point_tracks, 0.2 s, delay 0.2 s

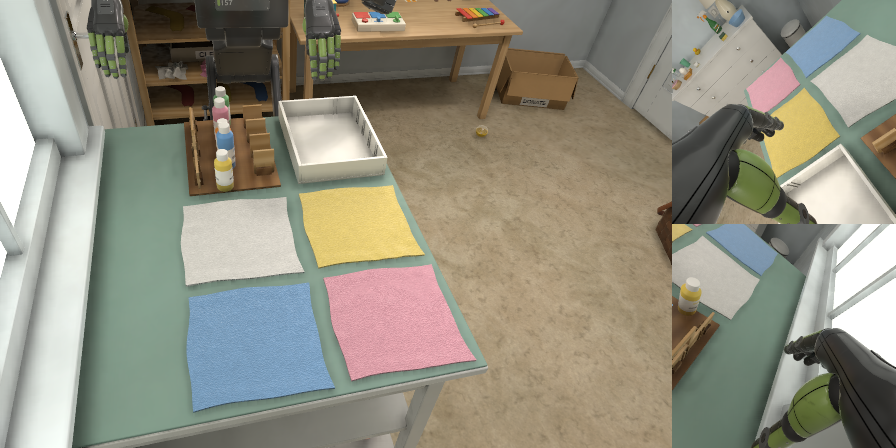R -501 -386 1218, -7 72 70, 18 69 -70, 96, tips 15 -12 123, 21 106 124, 4 106 125, -13 107 122, -28 104 102. L -53 -379 1217, -7 72 69, -18 -69 70, 96, tips 15 12 123, 21 -106 124, 4 -106 125, -13 -107 122, -28 -104 102. Base. Camera 1682, 7 -71 -70
0: (110.1, 7.5, 1.134)
1: (124.5, 47.5, 1.258)
2: (119.3, 70.9, 1.177)
3: (0.015, -0.012, 0.123)
4: (0.021, 0.106, 0.124)
5: (0.004, 0.106, 0.125)
6: (-0.013, 0.107, 0.122)
7: (-0.028, 0.104, 0.102)
10: (314.6, 10.4, 1.134)
11: (308.9, 50.1, 1.257)
12: (316.3, 73.7, 1.177)
13: (0.015, 0.012, 0.123)
14: (0.021, -0.106, 0.124)
15: (0.004, -0.106, 0.125)
16: (-0.013, -0.107, 0.122)
17: (-0.028, -0.104, 0.102)
base: (0.000, 0.000, 0.000)

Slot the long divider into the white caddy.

0: (110.0, 12.1, 1.130)
1: (124.4, 51.2, 1.254)
2: (119.4, 75.5, 1.175)
10: (315.3, 15.4, 1.130)
11: (309.3, 54.2, 1.254)
12: (316.8, 78.7, 1.174)
base: (0.002, 0.000, 0.000)
